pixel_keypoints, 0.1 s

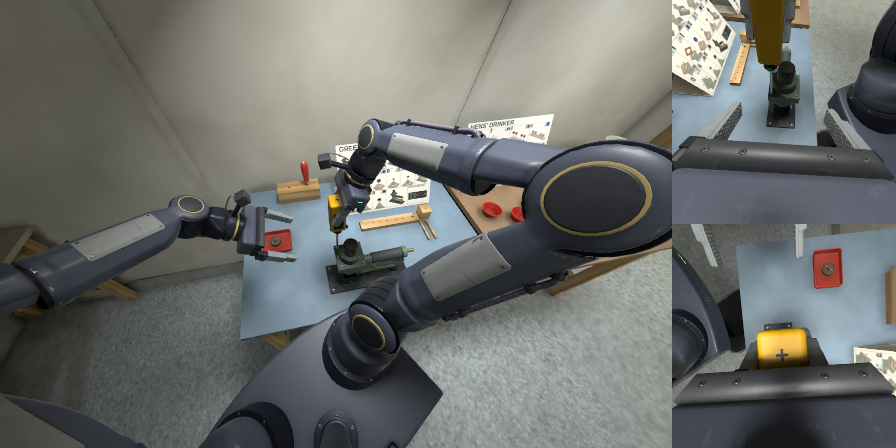R -3 -25 586, -40 62 68, -20 -78 59, 42. L -120 35 574, 80 22 56, 20 78 -59, 110. Base. Head -41 53. Camera 1589, 0 -60 -80

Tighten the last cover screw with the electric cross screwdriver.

R519437510500498513496476503 L405504501455552501451490500 B500500500
